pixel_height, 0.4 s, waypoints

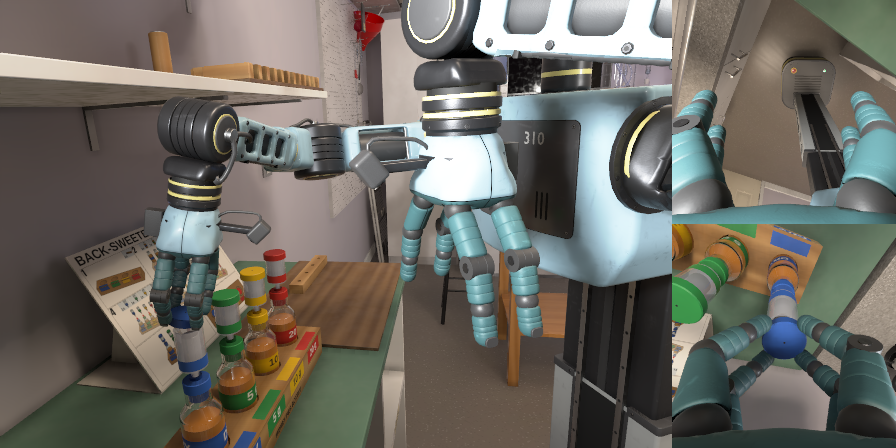R -200 224 495, -21 98 -1, 7 0 -100, 20, tips 19 -18 130, 19 19 130, -19 18 130, -19 -17 130. L 98 154 350, 0 100 0, -26 0 96, 112, tips 19 66 131, 19 -66 131, -19 -66 131, -19 66 131. Base. Camera 485, -2 25 97, 100 6 0

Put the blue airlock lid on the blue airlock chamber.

R187315252500499501485t498508498i502484494m502485494r502515494 L459289330500500500500 B500500500
